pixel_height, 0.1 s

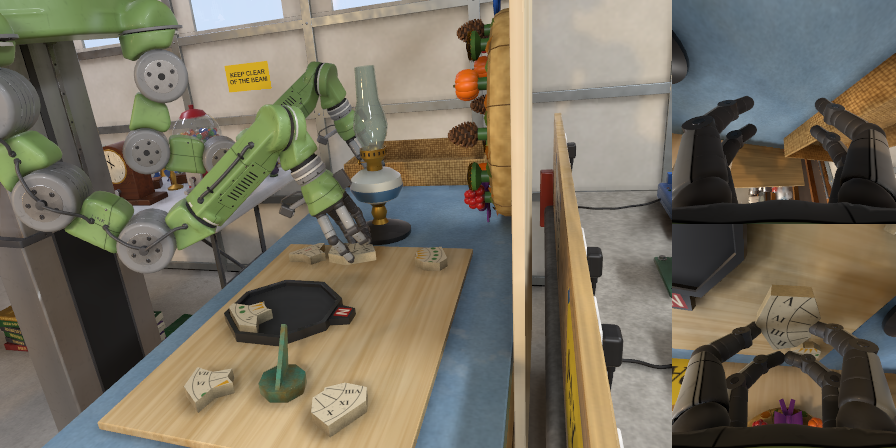R -4 363 896, 44 90 -5, 11 0 99, 50, tips 18 -32 147, 18 34 147, -18 7 140, -18 -7 140. L 53 322 1363, 40 90 14, -17 -8 98, 68, tips 18 42 147, 18 -42 146, -18 -42 146, -18 42 146. Base. Camera 446, -4 34 94, 99 12 0

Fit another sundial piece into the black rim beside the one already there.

R340252088500490500485t500520495i500471492m500498499r500502499 L370160124500500500501i500500500m500500500r500500500 B500500500
